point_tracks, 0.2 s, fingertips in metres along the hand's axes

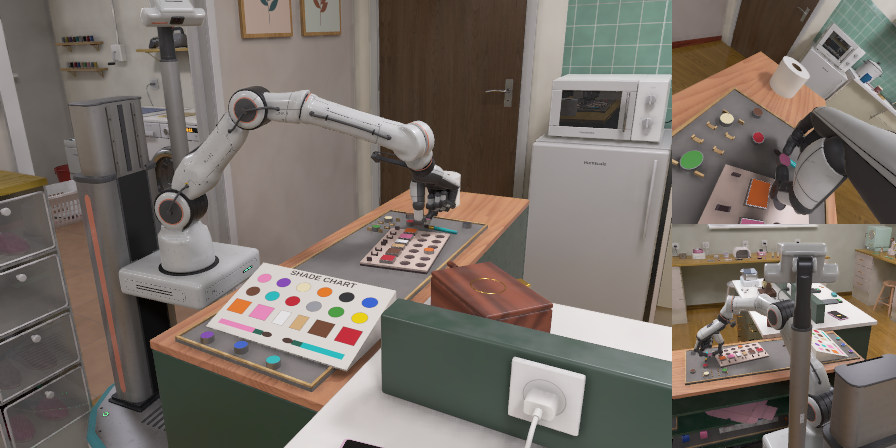R 253 -1 1526, 3 94 33, 58 -29 76, 9, tips 24 46 154, 25 88 156, 9 64 89, -15 61 80, -32 59 72. Base. Camera 535, -4 -94 -33
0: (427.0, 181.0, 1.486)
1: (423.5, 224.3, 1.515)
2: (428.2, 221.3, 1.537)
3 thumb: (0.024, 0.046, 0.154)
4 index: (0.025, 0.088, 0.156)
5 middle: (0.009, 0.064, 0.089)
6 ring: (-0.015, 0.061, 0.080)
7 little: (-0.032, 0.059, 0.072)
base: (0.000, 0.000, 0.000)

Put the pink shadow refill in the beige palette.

0: (435.9, 185.4, 1.445)
1: (432.9, 229.3, 1.477)
2: (436.2, 227.2, 1.492)
3 thumb: (0.025, 0.053, 0.151)
4 index: (0.026, 0.082, 0.154)
6 ring: (-0.015, 0.061, 0.079)
7 little: (-0.030, 0.059, 0.073)
